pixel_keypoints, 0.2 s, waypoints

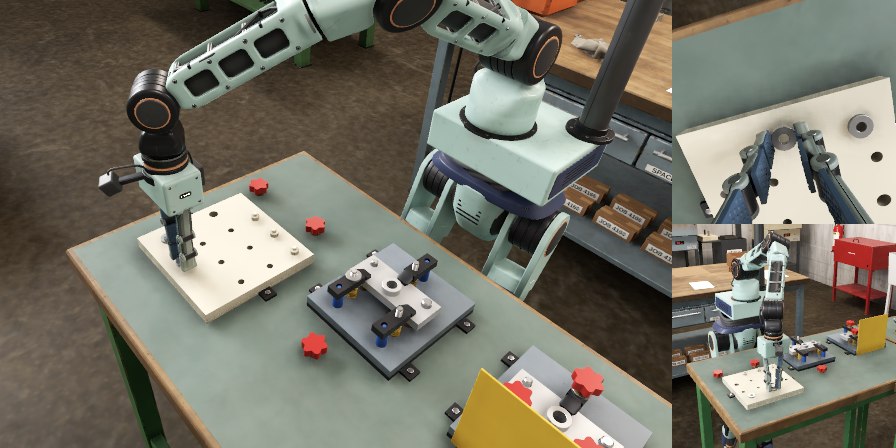R -258 49 889, -6 76 65, -66 -52 54, 24. Base. Camera 1543, 7 -76 -65

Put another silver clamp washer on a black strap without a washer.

R348445474361537483355527469 B500500500
